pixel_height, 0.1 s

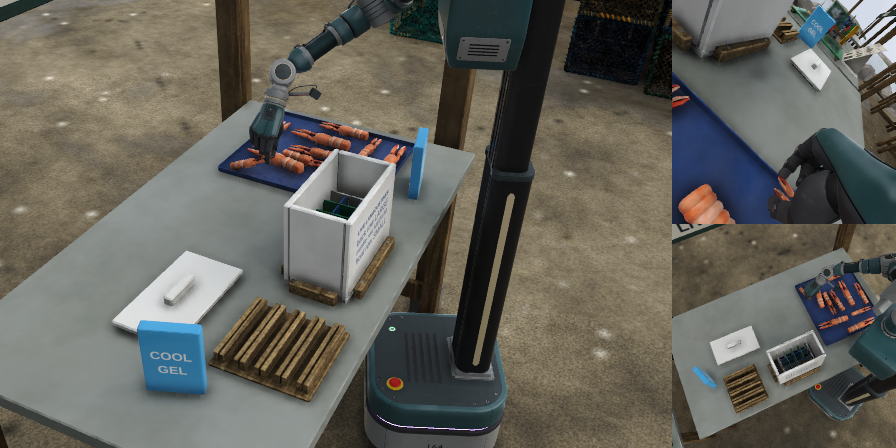R -137 997 1699, -6 100 1, -28 -1 -96, 10, tips 15 30 124, 15 65 125, 6 44 71, -10 41 63, -22 39 57. Base. Camera 1063, 2 58 81, 100 -4 0

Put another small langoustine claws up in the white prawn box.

R260140109502500506490t500503499i501497499m500500499r500501499l501501499 B500500500
